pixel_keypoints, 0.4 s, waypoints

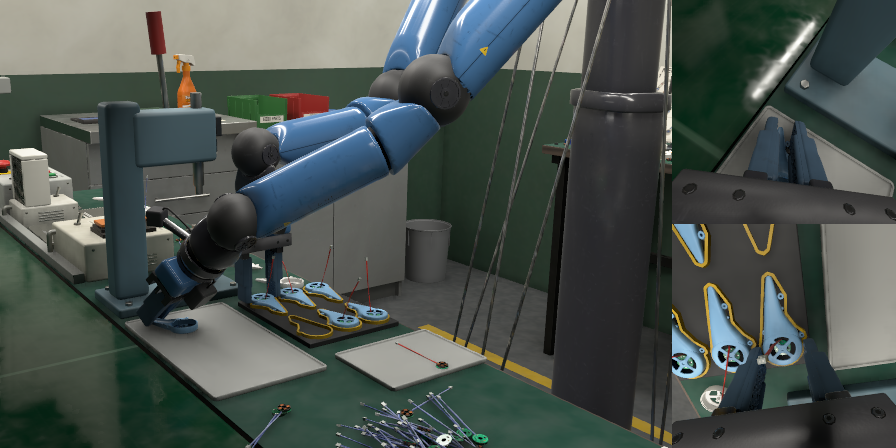R -123 107 1247, 0 97 25, -81 14 -57, 42. L -271 130 1156, -61 60 52, 52 -20 83, 16. Base. Camera 426, 1 -97 -24

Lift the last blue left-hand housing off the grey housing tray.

R424406488444516484410524484 L391525464357568480343581486 B500500500
